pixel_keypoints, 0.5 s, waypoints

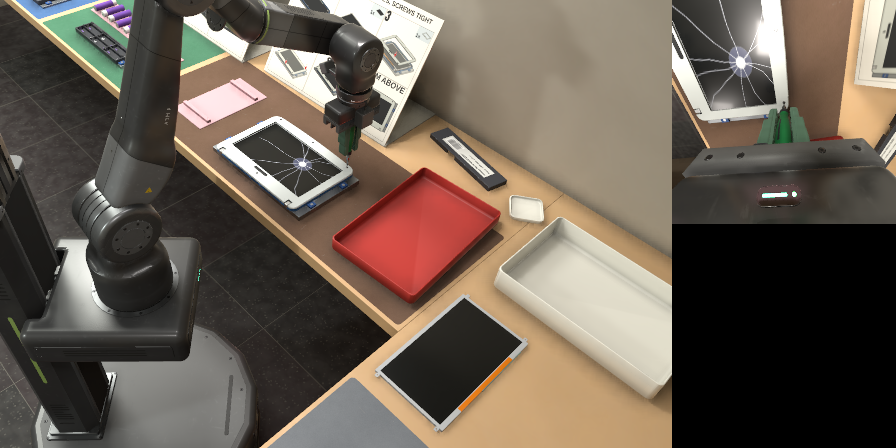R 26 -162 1288, -6 68 73, 74 -46 49, 17. Base. Camera 900, 5 -69 -72

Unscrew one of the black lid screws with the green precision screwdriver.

R515312500506380510518385490 B500500500
